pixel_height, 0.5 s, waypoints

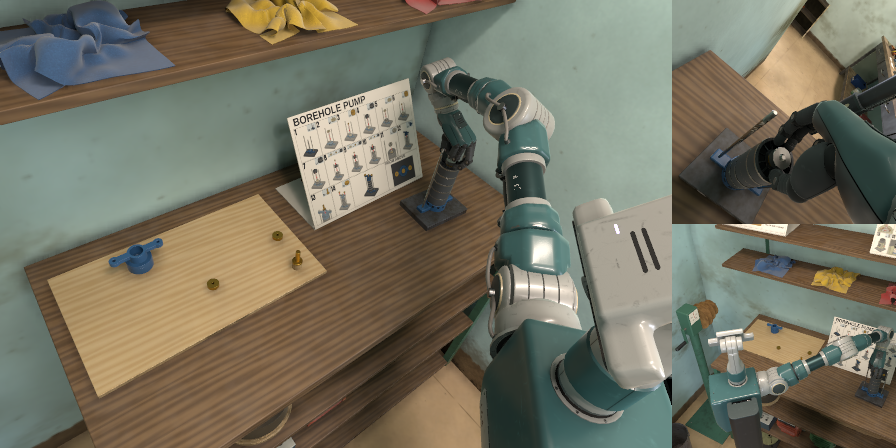R 391 703 934, 0 100 0, 68 0 -73, 28, tips 12 25 123, 24 67 125, 6 68 125, -10 40 63, -21 39 57. Base. Camera 886, 8 72 69, 99 -12 0

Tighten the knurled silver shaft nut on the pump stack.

R451158183501460499499t503500501i499501501m500500500r500501503l500500502 B500500500
